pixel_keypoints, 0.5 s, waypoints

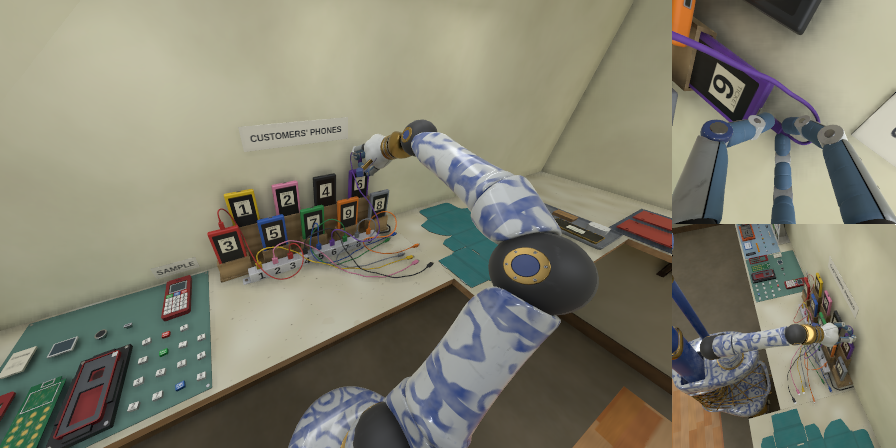R 76 -209 707, -40 -11 91, -20 -96 -20, 11, tips 0 -20 146, 7 3 145, -11 5 144. Base. Head -26 35. Camera 515, 0 -82 -57

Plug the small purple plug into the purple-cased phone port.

R545394503524408502522399505t500508496i488494493m510496495 B500500500
